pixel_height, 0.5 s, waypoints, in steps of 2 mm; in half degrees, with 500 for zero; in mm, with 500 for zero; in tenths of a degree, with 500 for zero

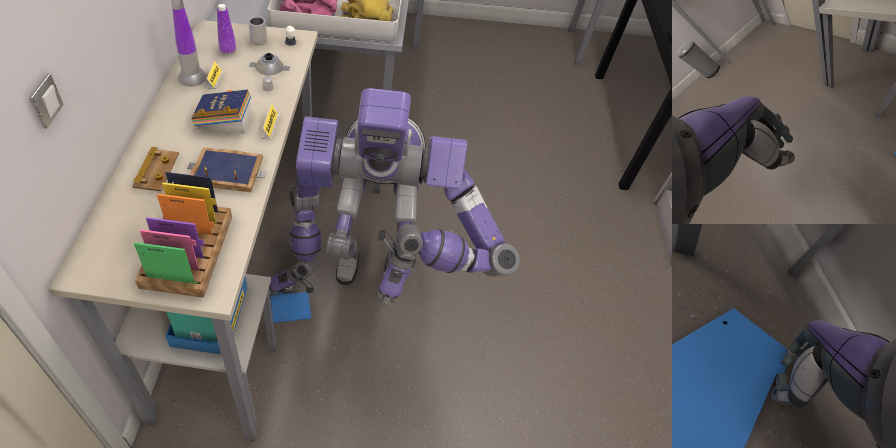R -191 1987 1304, -7 97 23, -98 -2 -22, 8, tips 18 29 107, 19 59 109, 6 45 63, -10 43 56. L 179 1528 1005, 0 97 22, 37 -21 91, 13, tips 15 -33 125, 24 -61 126, 6 -60 125, -10 -40 66. Base. Camera 2012, 1 77 64, 100 -2 0

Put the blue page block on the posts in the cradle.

R278286053567501515492t499504497i501490495m500500500r500500500 L385292242500500500501t500500500i500500500r500500500
